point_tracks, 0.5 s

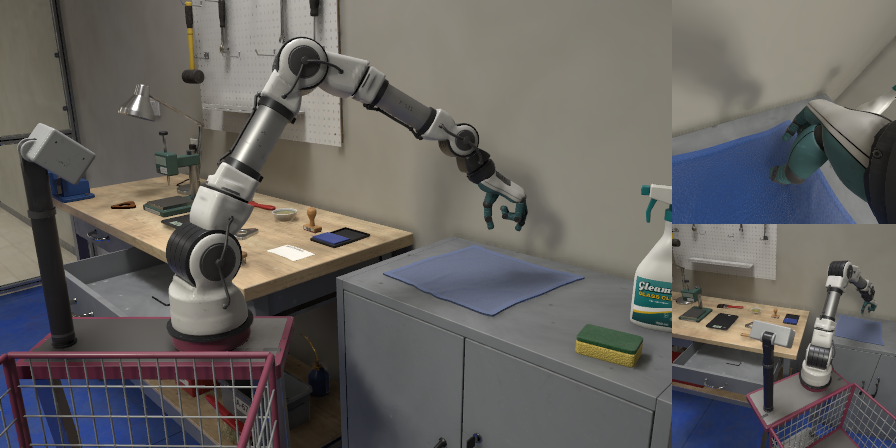R 392 2 1367, 5 90 44, 97 5 -22, 29, tips 15 16 124, 15 77 126, 6 43 74, -10 40 66. Camera 684, -3 -96 -28
0: (507.9, 175.6, 1.314)
1: (492.9, 223.1, 1.372)
2: (514.8, 224.3, 1.361)
3: (0.015, 0.016, 0.124)
4: (0.015, 0.077, 0.126)
5: (0.006, 0.043, 0.074)
6: (-0.010, 0.040, 0.066)

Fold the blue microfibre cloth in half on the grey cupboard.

0: (561.7, 199.5, 1.261)
1: (545.0, 245.2, 1.329)
2: (568.3, 248.7, 1.309)
3: (0.015, 0.016, 0.125)
5: (0.006, 0.044, 0.075)
6: (-0.010, 0.041, 0.066)
